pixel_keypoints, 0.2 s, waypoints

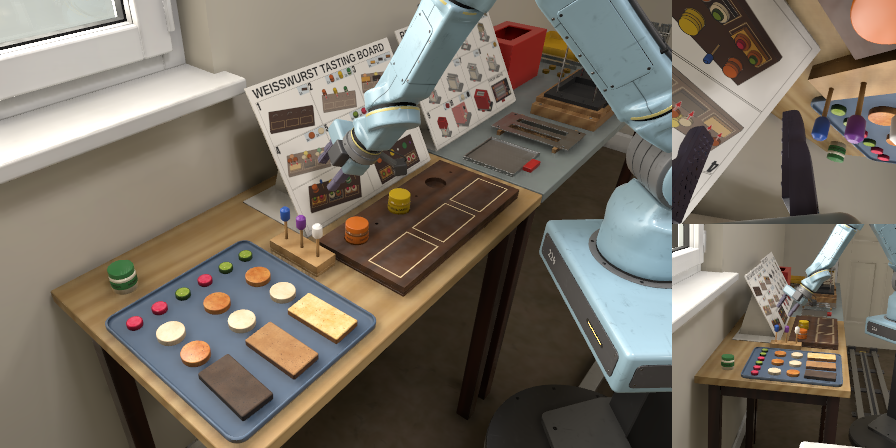R -5 -76 1021, -49 55 67, 28 83 -48, 53. Camera 647, 0 -82 -57

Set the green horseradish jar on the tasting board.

R511378491465418481485465495
